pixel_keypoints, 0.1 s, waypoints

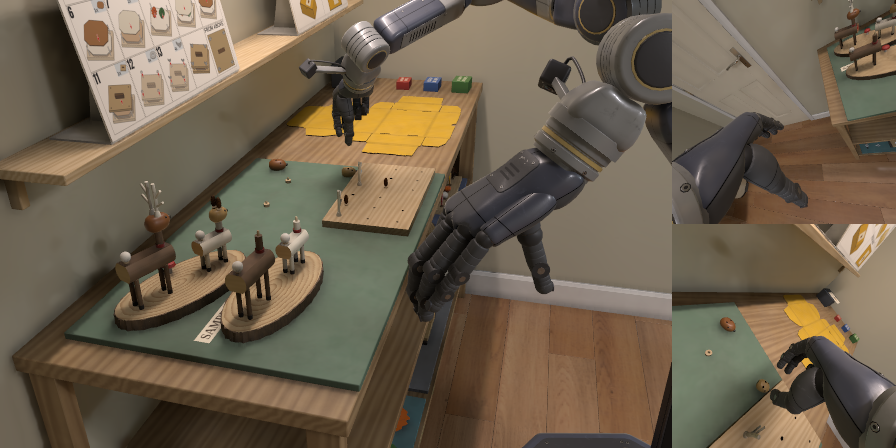R 20 -186 1365, 3 87 49, -20 -47 86, 32, tips 15 23 125, 24 71 125, 6 70 125, -10 40 66, -21 39 60. L 134 59 605, 4 89 46, 99 -9 9, 96, tips 15 12 123, 21 -106 124, 4 -106 125, -13 -107 122, -28 -104 102. Base. Camera 565, -3 -89 -45

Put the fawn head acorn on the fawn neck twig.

R510309522512397523509384519t500500500i500500501m500499500r500500500l500500500 L654414500 B500500500
